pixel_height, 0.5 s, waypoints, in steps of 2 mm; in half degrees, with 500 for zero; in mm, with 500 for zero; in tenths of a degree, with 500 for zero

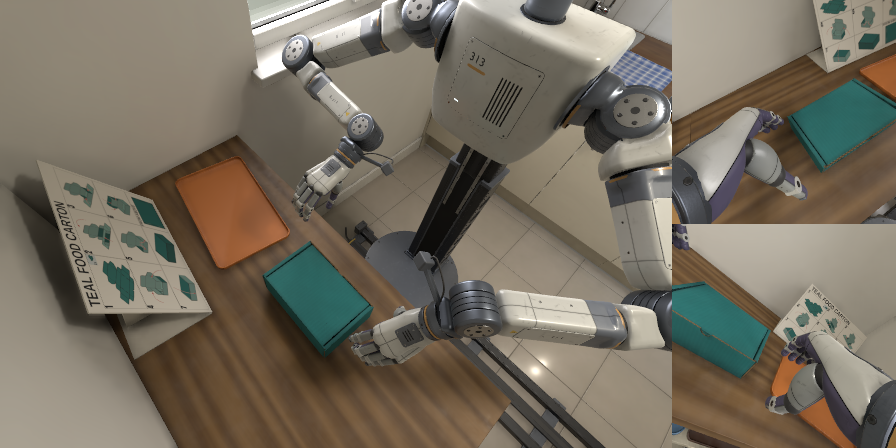R -16 702 494, -24 95 -21, -71 -32 -63, 70, tips 15 4 124, 21 89 126, 4 89 126, -12 89 122, -28 92 108. L 118 688 199, -13 92 36, 84 -9 53, 96, tips 15 12 123, 21 -106 124, 4 -106 125, -13 -107 122, -28 -105 102. Base. Camera 1724, 4 84 54, 100 -4 0

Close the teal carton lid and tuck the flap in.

R306197517504500495501t500499500i500500500m500500500r500500500l500500500 L409334524493498497500t500500500m500500500r500501500l500501500
